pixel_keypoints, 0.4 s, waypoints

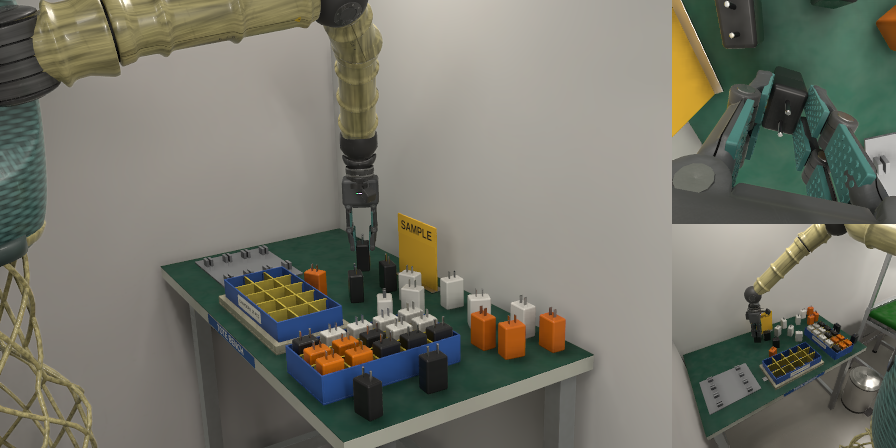R 61 37 1824, 5 96 29, -100 3 7, 29. Base. Camera 674, -5 -95 -29

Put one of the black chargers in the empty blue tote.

R480429476492505480476508475 B500500500
